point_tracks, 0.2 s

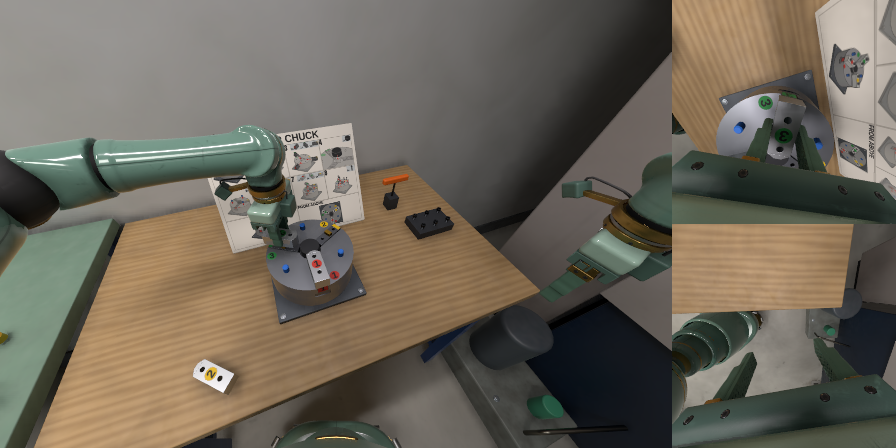R 387 96 379, 0 69 72, 86 -36 35, 80. L -128 25 521, 1 69 72, 18 -71 68, 32. Base. Camera 537, 0 -69 -72
0: (632.2, 233.0, 0.292)
1: (548.5, 293.8, 0.361)
2: (578.2, 267.0, 0.396)
10: (268.6, 193.2, 0.434)
11: (283.7, 225.8, 0.539)
12: (276.1, 242.4, 0.504)
base: (0.000, 0.000, 0.000)

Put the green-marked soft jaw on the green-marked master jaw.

0: (632.5, 233.1, 0.292)
1: (548.6, 293.9, 0.361)
2: (578.3, 267.1, 0.396)
10: (268.7, 194.8, 0.436)
11: (283.1, 228.8, 0.537)
12: (277.3, 241.5, 0.510)
